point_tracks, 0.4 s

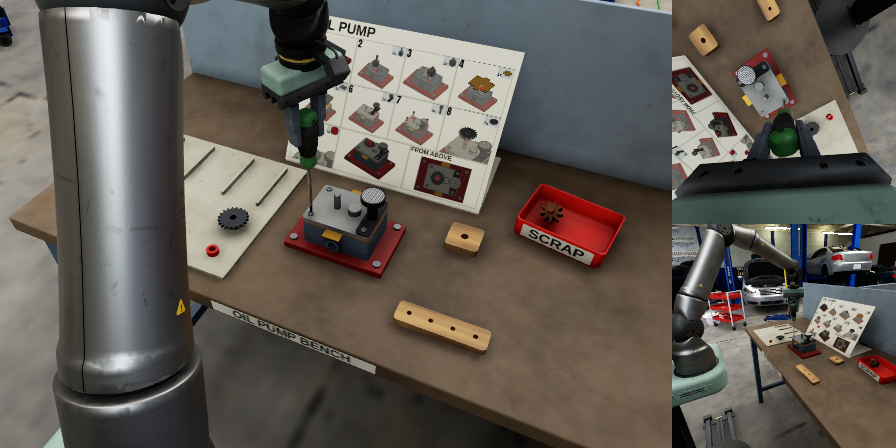R -45 -140 844, 1 71 70, -77 46 -44, 33. Camera 741, -1 -71 -70
0: (301.0, 58.7, 0.760)
1: (319.1, 124.7, 0.856)
2: (291.6, 137.9, 0.833)

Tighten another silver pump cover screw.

0: (300.7, 58.6, 0.761)
1: (305.3, 127.1, 0.852)
2: (305.3, 135.1, 0.838)
